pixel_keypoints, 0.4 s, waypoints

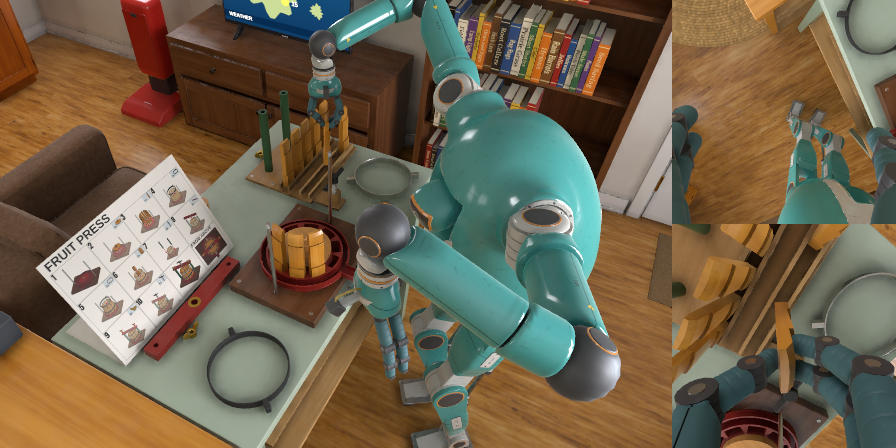R -27 -292 1597, 3 72 70, 99 -10 7, 5, tips 0 -10 145, 12 12 146, -12 11 146. L 58 173 898, -1 70 72, -47 -64 61, 126, tips 0 75 145, 12 -74 147, -12 -74 147. Base. Camera 1129, 0 -70 -71

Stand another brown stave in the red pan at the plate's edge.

R478309462477367462482364466t500526485i500481491m500478489 L540590500 B500500500
